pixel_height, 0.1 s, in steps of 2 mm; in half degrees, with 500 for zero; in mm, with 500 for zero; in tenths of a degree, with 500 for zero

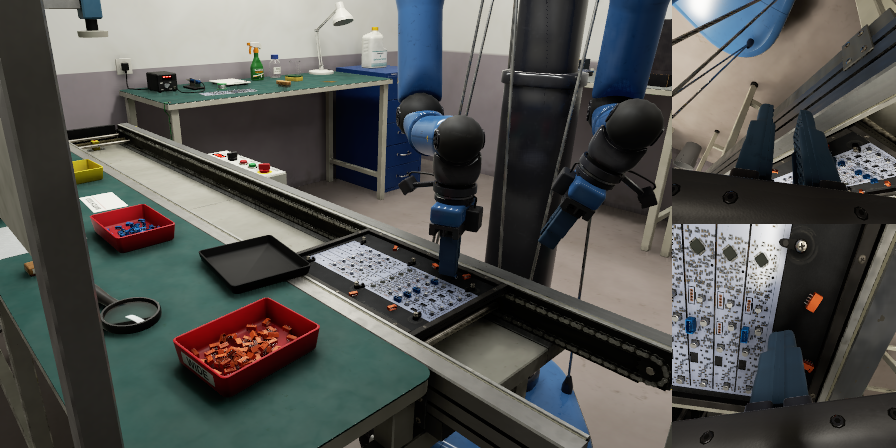R 193 415 847, 0 100 0, 46 0 89, 0. L 368 364 865, -34 91 25, -42 9 -90, 20. Base. Camera 1215, 0 37 93, 100 0 0

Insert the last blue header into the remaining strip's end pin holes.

R449264402500500500518 L549235426 B500500500
